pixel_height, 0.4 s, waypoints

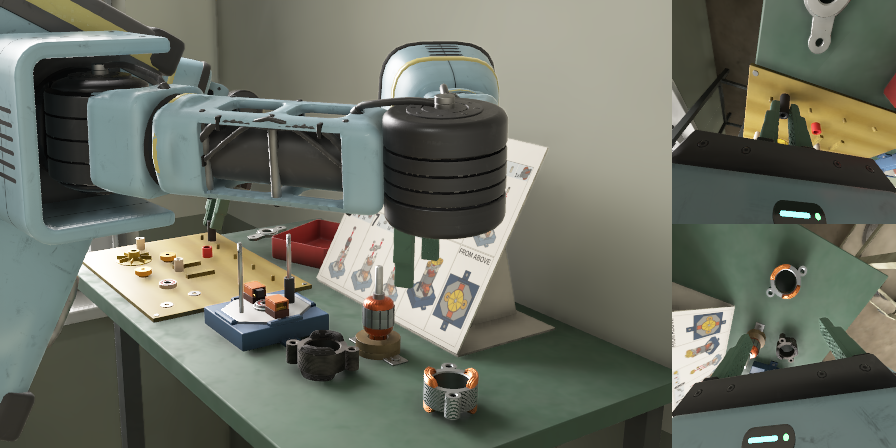R 95 340 1020, 0 100 0, -37 0 -93, 94. L -220 464 1622, -25 95 -19, 62 0 -78, 13. Base. Camera 500, 0 28 96, 100 0 0

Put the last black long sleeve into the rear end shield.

R417261161 L212189101500500500497 B500500500
